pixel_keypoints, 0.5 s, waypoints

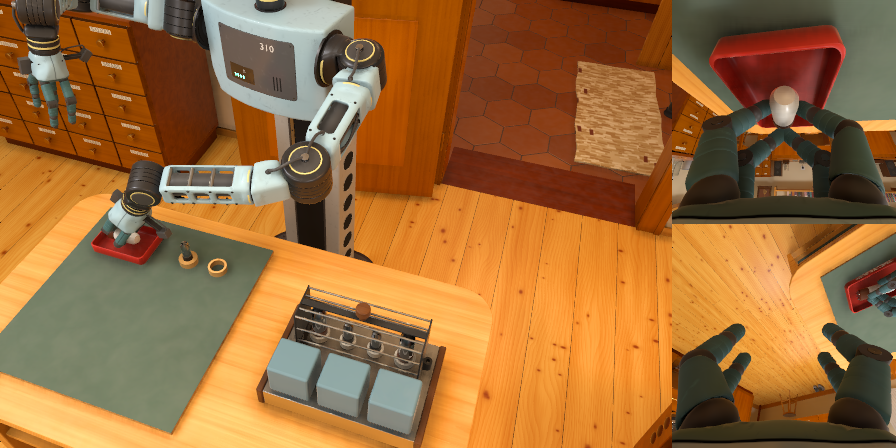R -608 -247 1260, -15 78 61, 64 55 -53, 80, tips 19 -48 131, 19 48 131, -19 48 131, -19 -48 131. L -466 15 1270, -49 41 77, -43 65 -62, 19, tips 18 17 130, 19 -18 130, -19 -4 130, -19 4 130. Base. Camera 976, 0 -69 -72

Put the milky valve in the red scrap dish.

R210249500211314499228343502t499500500i500500500m500499500r500501500 L300478506283518509291508501t500480491i500530485m500527481r500472481 B500500500
